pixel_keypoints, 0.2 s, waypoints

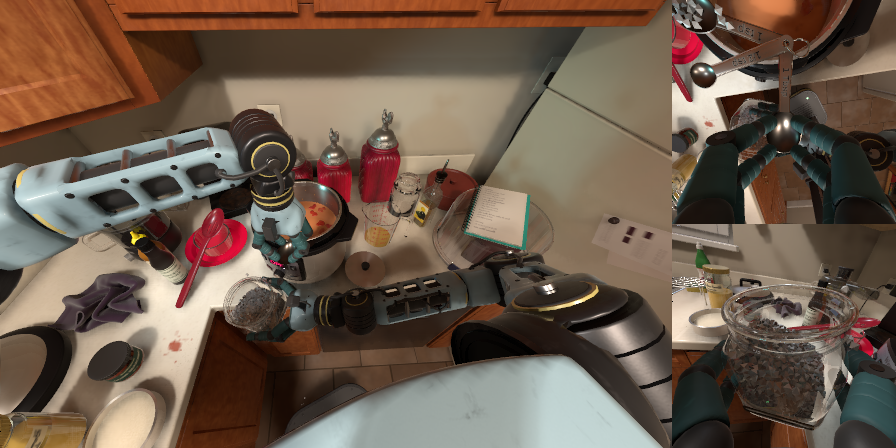R -164 195 513, -95 9 29, 7 -86 51, 104, tips 18 -59 132, 19 61 131, -19 59 132, -19 -56 131. L -98 48 441, -4 65 76, 99 11 -5, 13, tips 19 14 130, 19 -15 131, -19 -16 131, -19 15 131. Base. Head -25 49. Camera 679, 0 -65 -76

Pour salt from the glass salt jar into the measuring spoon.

R473622434415660440431584450t500526504i500447497m500450496r500548496 L462447569471512559462511555t499484493i500525487m500527486r500474487 B500500500
